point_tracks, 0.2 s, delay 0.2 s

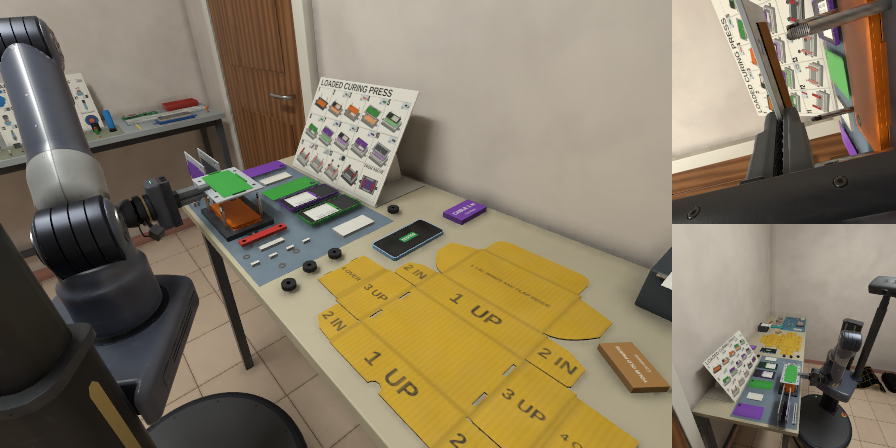R -314 -80 851, 80 -36 48, 7 85 52, 3. Base. Camera 445, -7 -86 -51
0: (151.4, 206.2, 0.793)
1: (202.7, 185.0, 0.845)
2: (205.3, 193.8, 0.857)
base: (0.000, 0.000, 0.000)

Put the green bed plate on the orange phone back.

0: (156.0, 215.1, 0.806)
1: (206.4, 194.1, 0.857)
2: (208.6, 201.5, 0.868)
